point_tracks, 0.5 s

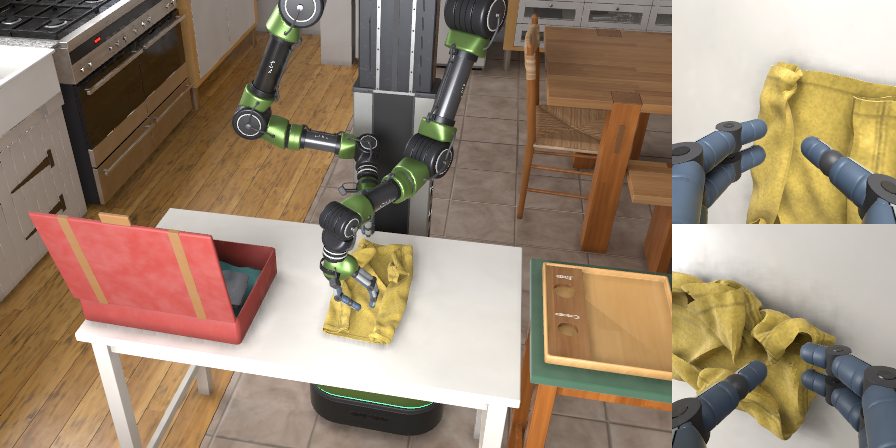R 92 17 2056, 2 99 17, 3 -17 99, 26, tips 0 -22 145, 12 21 147, -12 20 147. L 69 193 1772, 53 78 33, -82 36 45, 26, tips 0 22 145, 12 -21 147, -12 -21 146. Base. Camera 1232, -1 -83 -56
0: (366.8, 187.3, 2.036)
1: (367.3, 230.3, 2.034)
2: (367.1, 227.5, 2.079)
3: (0.000, -0.022, 0.145)
4: (0.012, 0.021, 0.147)
5: (-0.012, 0.020, 0.147)
10: (337.4, 264.2, 1.733)
11: (355.2, 304.3, 1.783)
12: (370.9, 298.5, 1.762)
13: (0.000, 0.022, 0.145)
14: (0.012, -0.021, 0.147)
15: (-0.012, -0.021, 0.146)
base: (0.000, 0.000, 0.000)

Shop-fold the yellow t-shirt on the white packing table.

0: (360.4, 179.3, 2.019)
1: (360.8, 222.7, 2.021)
2: (360.9, 219.5, 2.066)
3: (0.000, -0.022, 0.146)
5: (-0.012, 0.021, 0.147)
10: (355.8, 242.3, 1.744)
11: (362.2, 284.3, 1.801)
12: (379.5, 281.7, 1.784)
14: (0.012, -0.022, 0.146)
